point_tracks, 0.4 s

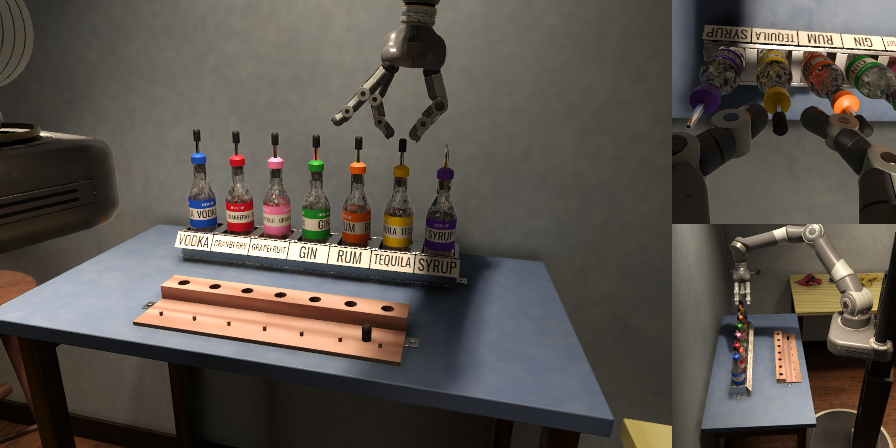R 123 -177 864, -9 94 33, -97 -16 18, 26, tips 0 -25 175, 30 116 164, 0 24 178, -30 117 164. Camera 406, 1 -95 -31
0: (411.4, 58.4, 0.825)
1: (414.1, 128.6, 0.860)
2: (389.5, 125.5, 0.868)
3: (0.000, -0.025, 0.175)
4: (0.030, 0.116, 0.164)
5: (0.000, 0.024, 0.178)
6: (-0.030, 0.117, 0.164)

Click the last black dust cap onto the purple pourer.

0: (404.4, 87.0, 0.772)
1: (408.1, 160.5, 0.807)
2: (381.2, 157.2, 0.814)
3: (0.000, -0.026, 0.175)
4: (0.030, 0.124, 0.157)
6: (-0.030, 0.124, 0.157)
